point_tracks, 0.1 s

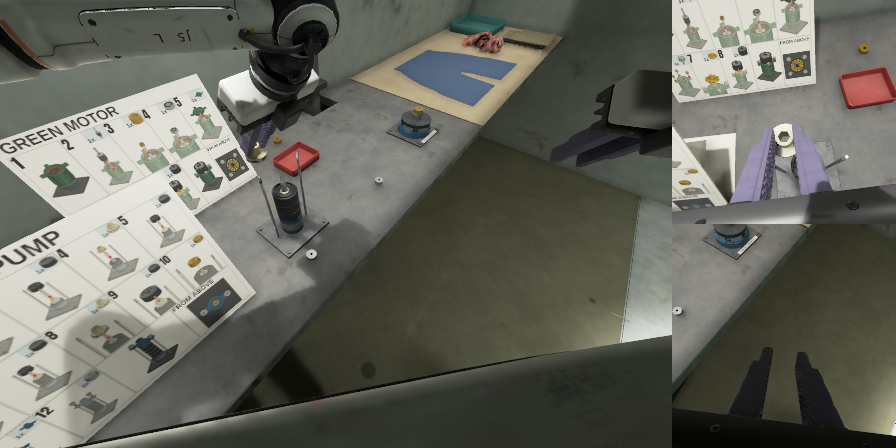R 386 -111 397, 14 6 99, 97 21 -15, 28. L -150 -148 447, -45 20 87, 65 -60 47, 21. Base. Camera 528, 0 -61 -79
0: (656.8, 119.1, 0.279)
1: (555.1, 152.4, 0.401)
2: (588.0, 157.2, 0.393)
10: (266.8, 101.3, 0.342)
11: (261.8, 137.8, 0.456)
12: (243.8, 147.6, 0.437)
base: (0.000, 0.000, 0.000)

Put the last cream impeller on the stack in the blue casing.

0: (657.0, 119.2, 0.279)
1: (555.1, 152.4, 0.401)
2: (587.9, 157.3, 0.394)
10: (297.4, 101.7, 0.344)
11: (278.8, 141.8, 0.451)
12: (271.1, 147.0, 0.442)
